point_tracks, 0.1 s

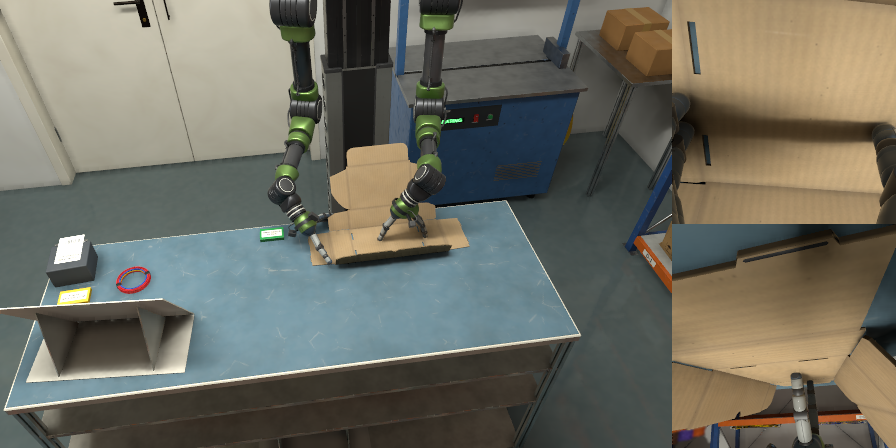R -12 54 1741, 72 50 47, 0 -69 72, 126, tips 0 -102 127, 12 102 129, -12 103 128. L 220 35 1748, 3 72 69, -99 12 -8, 126, tips 0 74 146, 12 -73 146, -12 -74 147. Base. Camera 2055, -3 -72 -69
0: (304.1, 221.2, 1.684)
1: (331.2, 255.8, 1.688)
2: (331.7, 224.1, 1.794)
3: (0.000, -0.102, 0.127)
4: (0.012, 0.102, 0.129)
5: (-0.012, 0.103, 0.128)
10: (403.7, 206.4, 1.665)
11: (379.9, 236.1, 1.742)
12: (423.2, 230.8, 1.753)
13: (0.000, 0.074, 0.146)
14: (0.012, -0.073, 0.146)
15: (-0.012, -0.074, 0.147)
base: (0.000, 0.000, 0.000)

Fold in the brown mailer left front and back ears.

0: (305.2, 223.8, 1.677)
1: (332.5, 258.6, 1.681)
2: (332.9, 226.6, 1.787)
3: (0.000, -0.103, 0.127)
5: (-0.012, 0.102, 0.129)
10: (404.1, 209.4, 1.675)
11: (381.8, 238.6, 1.752)
12: (421.6, 233.6, 1.764)
13: (0.000, 0.072, 0.147)
14: (0.012, -0.069, 0.148)
15: (-0.012, -0.066, 0.150)
